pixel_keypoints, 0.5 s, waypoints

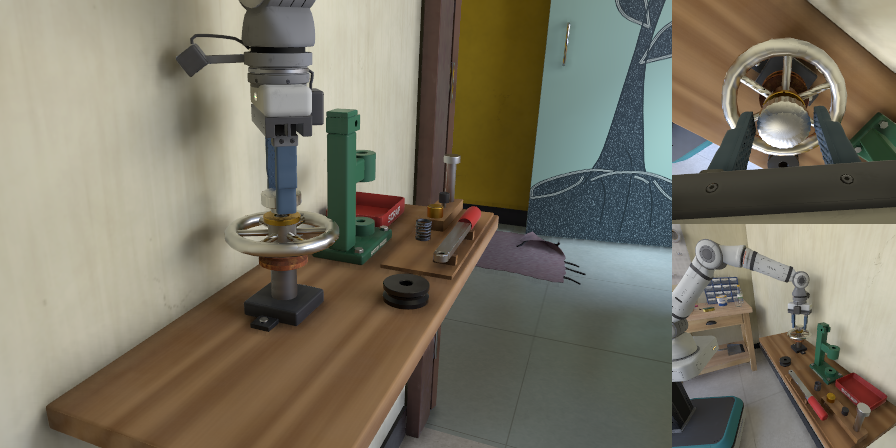R -60 -32 639, -1 95 32, -26 -31 92, 51. Camera 314, 0 -95 -32

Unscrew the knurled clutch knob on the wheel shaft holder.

R441289500449464514440446487
